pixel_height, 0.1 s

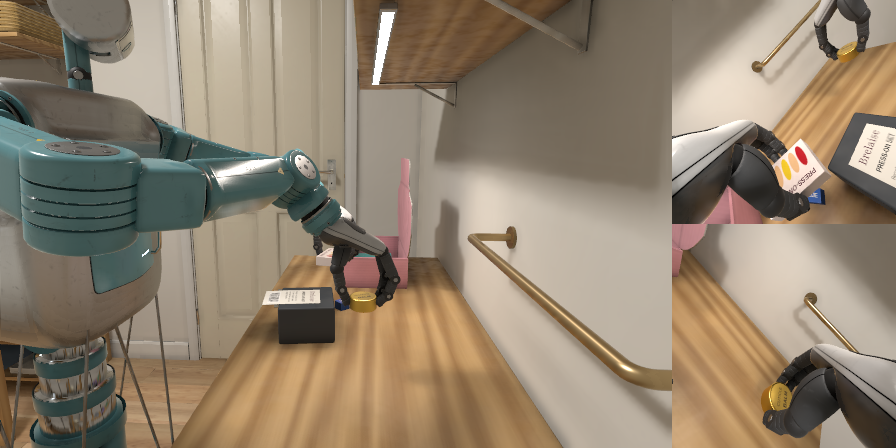R 44 237 617, 4 100 0, 100 -4 7, 36, tips 15 20 124, 21 71 125, 4 72 125. L -1 239 887, 2 100 0, -95 2 32, 54, tips 15 -10 124, 21 -79 125, 4 -79 125. Base. Camera 378, 0 19 98, 100 0 0

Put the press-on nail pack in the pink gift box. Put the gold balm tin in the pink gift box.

R357292142500499501485t501518496i499488497m500493498 L340252143500494500485t501480498i500513498m500507499 B500500500
